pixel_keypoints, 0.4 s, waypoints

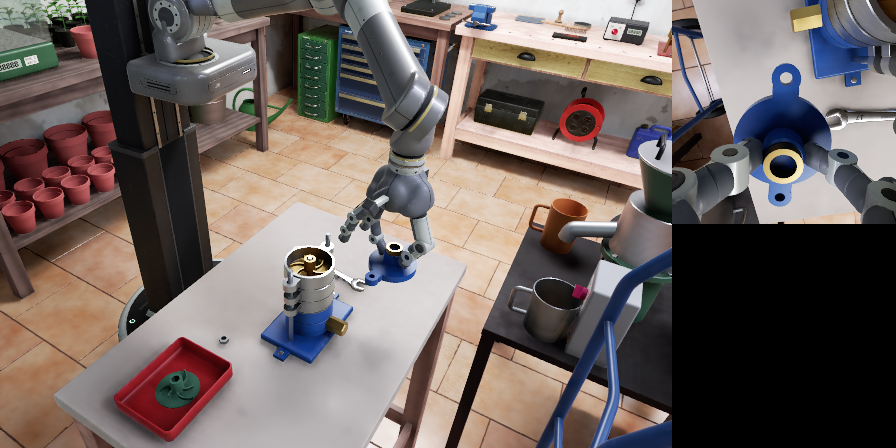R 107 49 897, -5 82 57, -72 -43 55, 29, tips 0 -28 175, 30 97 175, 0 24 178, -30 96 176. Camera 713, 5 -82 -58

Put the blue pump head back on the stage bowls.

R547388423549487434532476425t500523491i500498501m500466485r500499500
